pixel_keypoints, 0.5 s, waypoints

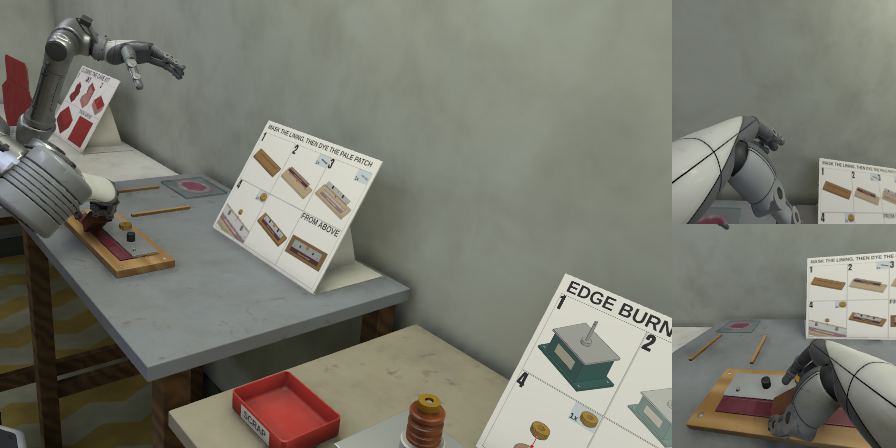R -543 -27 1384, -37 55 75, 87 -9 49, 30, tips 13 19 134, 16 83 135, 7 47 80, -11 43 71. L -437 -369 1532, 67 72 -18, -65 44 -62, 104, tips 9 10 133, 25 -112 135, 7 -113 135, -11 -113 131. Camera 558, 9 -94 -34

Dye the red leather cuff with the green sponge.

R264435499249483500269481498t501501500i500500500r500500500 L295230500303289500344267500
